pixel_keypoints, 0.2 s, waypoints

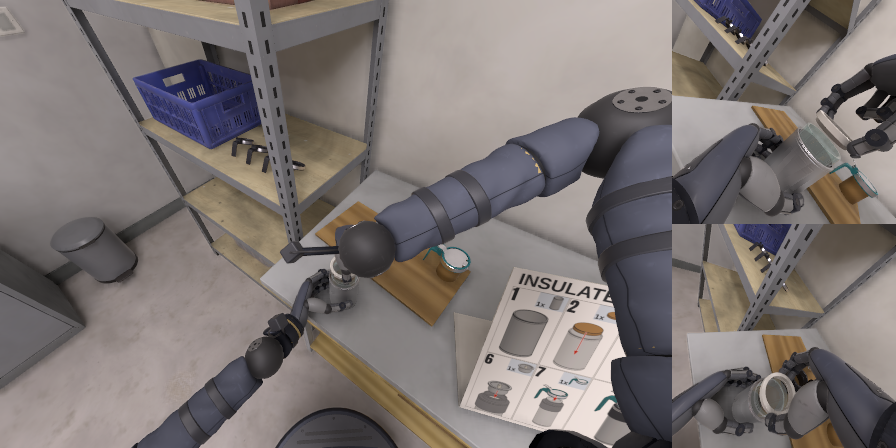R 20 86 545, 0 67 74, -5 -74 67, 56, tips 16 11 124, 24 83 125, 6 82 125, -10 42 56, -22 41 51. L 13 157 620, 93 -9 34, 31 71 -64, 67, tips 15 -7 124, 21 -88 126, 4 -89 125, -13 -87 122, -27 -86 109. Camera 615, 0 -67 -74

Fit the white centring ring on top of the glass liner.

R507505508510578516508542498t500509499i500496500m500495499r500500500l500500500 L456609500509615508500576493t500496500i500501500m500501500r500501500l500500500
